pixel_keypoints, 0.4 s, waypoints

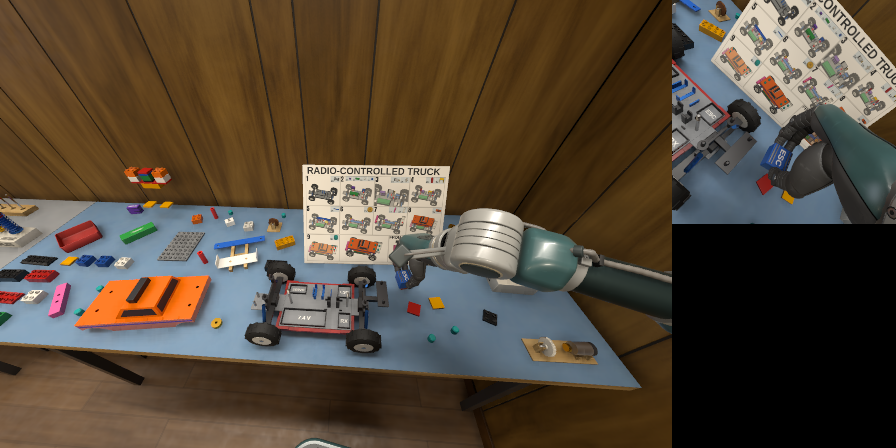R 150 110 484, -3 77 64, -17 -63 75, 25, tips 15 26 124, 23 66 125, 6 66 126, -10 43 56, -22 42 51. Base. Camera 1394, 0 -74 -67

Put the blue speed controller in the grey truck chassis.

R567499492560571504551557476t500516496i499492498m500490495r500500500l501500500
